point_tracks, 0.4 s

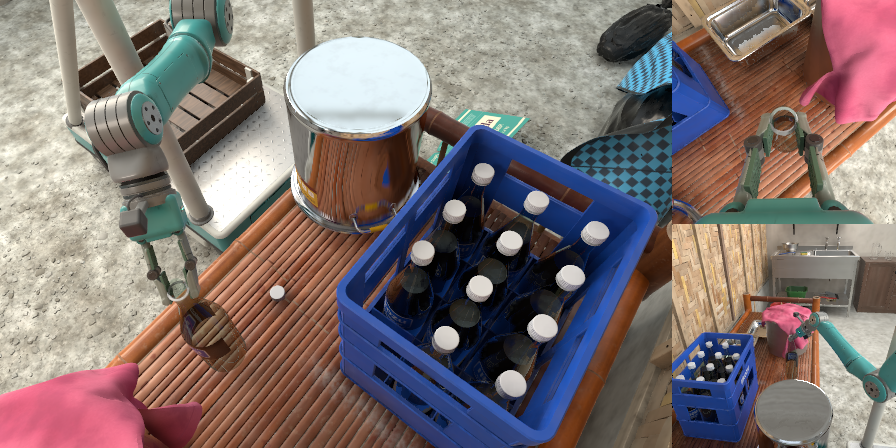R -221 92 633, 22 95 24, -96 25 -13, 25. Camera 867, -2 -53 -85
0: (152.1, 207.1, 0.604)
1: (194.6, 283.7, 0.636)
2: (162.8, 292.3, 0.630)

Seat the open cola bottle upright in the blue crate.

0: (152.9, 205.0, 0.600)
1: (193.3, 282.9, 0.631)
2: (165.5, 290.3, 0.626)
